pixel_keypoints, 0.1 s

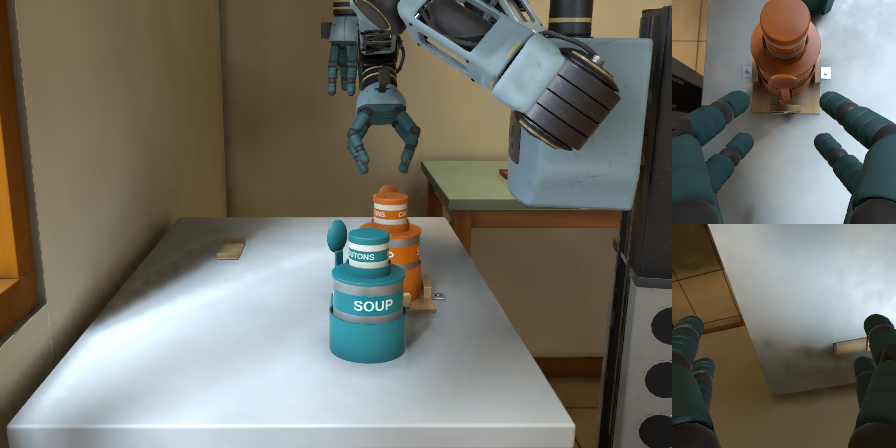R 24 -271 1433, 0 97 25, -20 25 -95, 112, tips 19 -66 131, 19 66 131, -19 66 131, -19 -66 131. L 79 -103 1187, 3 94 -35, -100 3 -2, 50, tips 19 33 131, 19 -33 131, -19 -33 131, -19 33 131. Base. Camera 396, 0 -97 -25

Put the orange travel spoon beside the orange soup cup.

done
